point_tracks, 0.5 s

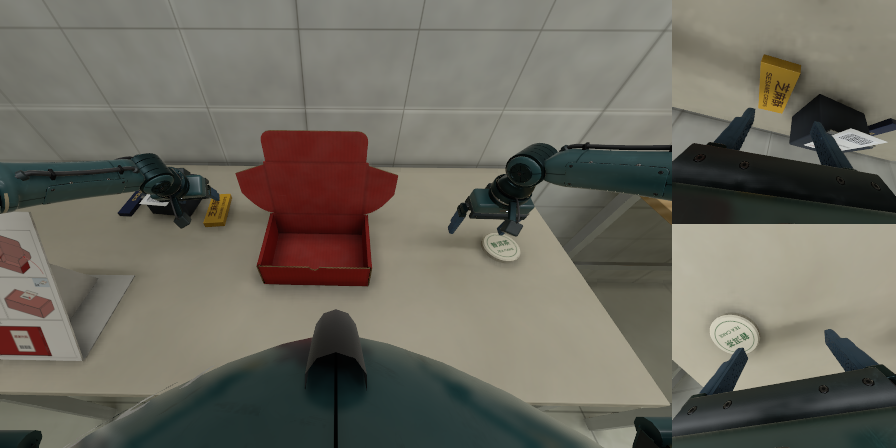R 337 11 636, -1 54 84, -100 -3 1, 108. L -366 -70 713, -7 12 99, -99 9 -8, 78. Base. Head 0 48. Camera 569, 0 -67 -74
0: (503.4, 196.2, 0.535)
1: (503.1, 228.5, 0.636)
2: (449.3, 226.8, 0.637)
10: (174.3, 185.2, 0.594)
11: (179.0, 198.4, 0.709)
12: (216.9, 195.3, 0.717)
base: (0.000, 0.000, 0.000)
head: (0.000, 0.838)

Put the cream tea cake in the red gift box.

0: (539.7, 206.6, 0.559)
1: (534.2, 234.0, 0.662)
2: (481.3, 232.5, 0.664)
10: (190.5, 185.7, 0.633)
11: (192.4, 198.1, 0.748)
12: (228.2, 195.1, 0.756)
